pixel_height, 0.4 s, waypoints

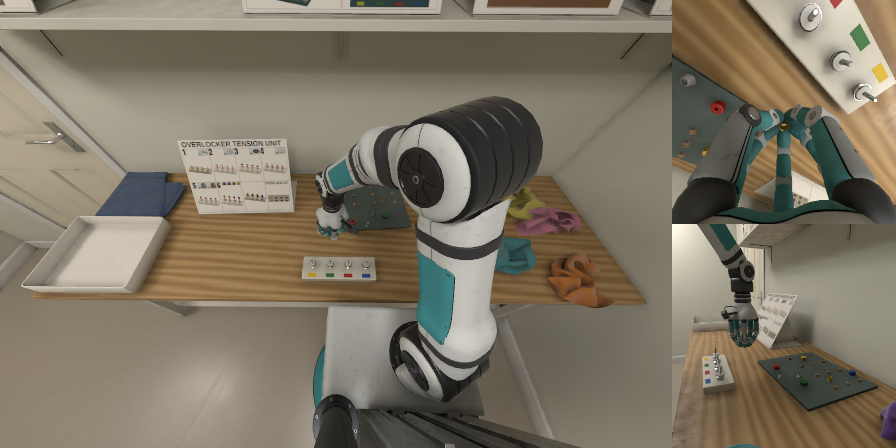R -11 684 435, 0 100 1, -98 0 19, 11, tips 0 -14 146, 13 -4 146, 8 11 146, -8 11 146, -13 -4 146. Camera 782, 0 82 57, 100 0 0

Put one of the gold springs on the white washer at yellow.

R316249097499501501489t500505497i493503496m496494496r504495497l508503496
